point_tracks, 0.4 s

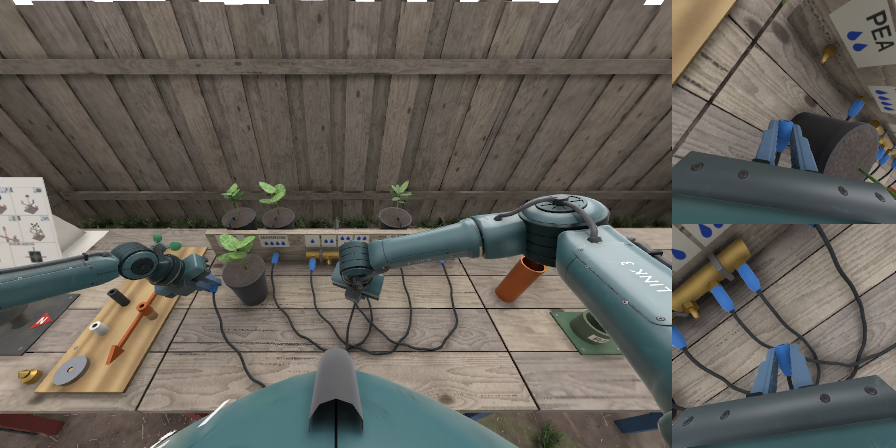R 61 182 592, 12 55 83, 92 24 -29, 18. L -338 167 614, 27 46 85, 84 -55 3, 18. Base. Head 0 41. Camera 609, 0 -75 -66
0: (356.4, 275.8, 0.493)
1: (351.5, 289.4, 0.598)
2: (365.1, 294.1, 0.587)
10: (173.1, 271.8, 0.513)
11: (217.5, 280.0, 0.615)
12: (205.8, 287.6, 0.614)
base: (0.000, 0.000, 0.000)
head: (0.000, 0.721)

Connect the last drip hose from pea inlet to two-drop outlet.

0: (323.4, 259.8, 0.531)
1: (323.4, 275.9, 0.634)
2: (330.4, 276.6, 0.632)
10: (185.7, 255.0, 0.569)
11: (226.6, 267.3, 0.662)
12: (221.4, 269.8, 0.667)
